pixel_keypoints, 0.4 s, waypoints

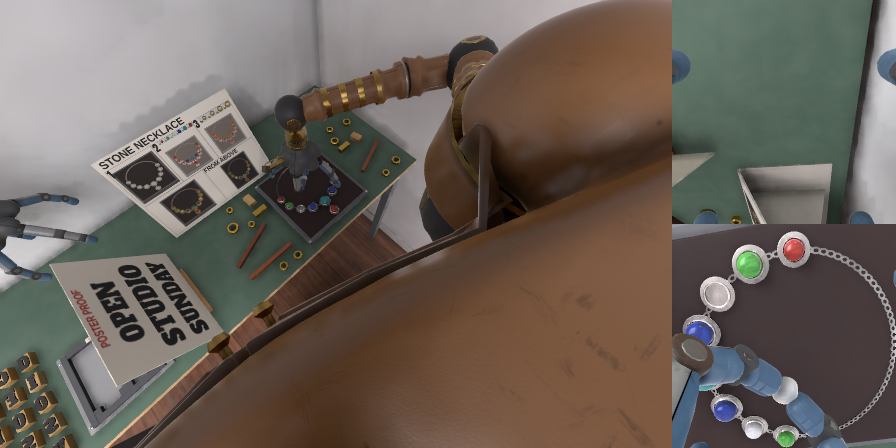R -109 -155 864, 0 40 92, 16 -91 39, 14, tips 0 -16 162, 117 0 177, 0 17 162, -115 0 177. L -761 37 683, 15 26 95, -99 -4 16, 190, tips 0 105 179, 105 0 179, 0 -105 179, -105 0 179. Base. Camera 811, 0 -40 -92

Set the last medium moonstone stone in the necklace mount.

R458435486463469490465461484t500508494i499500500m500487491r500500500 L160502500194516499254521501t500500500i500500501m500500501r500500501 B500500500
